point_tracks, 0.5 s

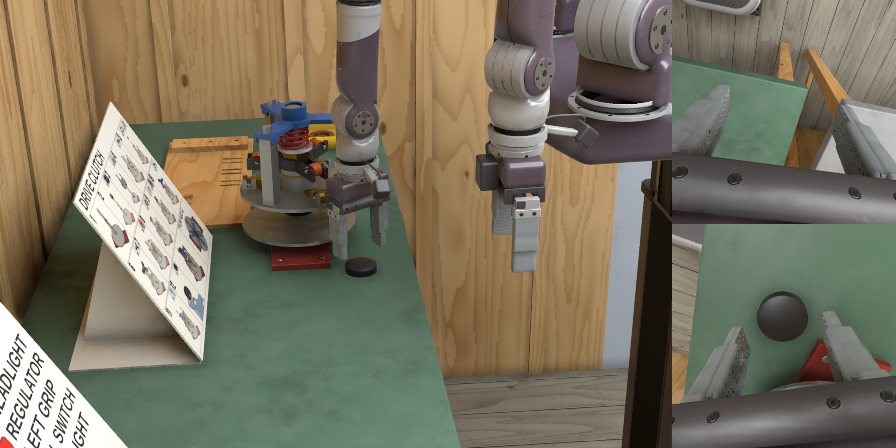R 39 33 1845, 4 91 42, -82 27 -50, 67. L 218 23 1375, 3 91 42, 9 42 -90, 94. Base. Camera 856, -3 -91 -42
0: (356.3, 175.6, 1.795)
1: (379.6, 235.5, 1.867)
2: (336.7, 250.3, 1.823)
10: (515.5, 150.5, 1.325)
11: (523.5, 262.6, 1.324)
12: (501.7, 222.5, 1.427)
base: (0.000, 0.000, 0.000)

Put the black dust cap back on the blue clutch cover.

0: (357.7, 195.5, 1.809)
1: (380.2, 254.3, 1.882)
2: (337.8, 269.3, 1.837)
10: (515.1, 150.6, 1.325)
11: (523.1, 262.7, 1.324)
12: (501.4, 222.6, 1.427)
